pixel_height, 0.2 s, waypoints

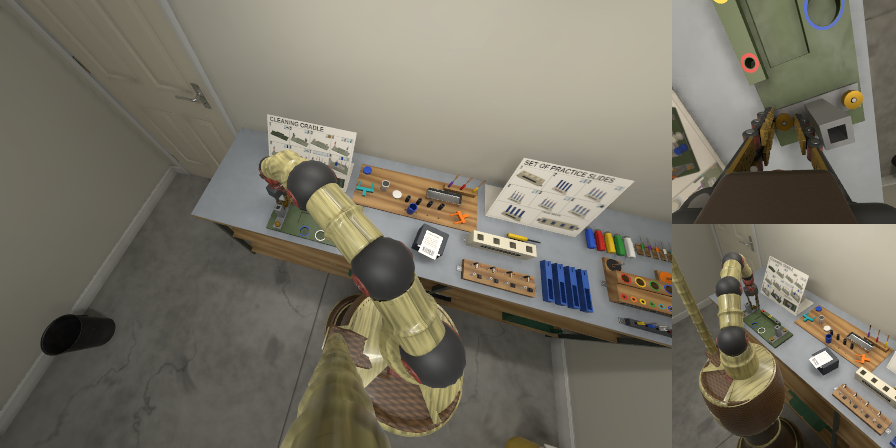R -242 967 515, 0 100 -1, -54 -1 -84, 32. Base. Camera 1015, 0 92 39, 100 0 0

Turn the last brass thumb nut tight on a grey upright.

R284202049500442500500 B500500500
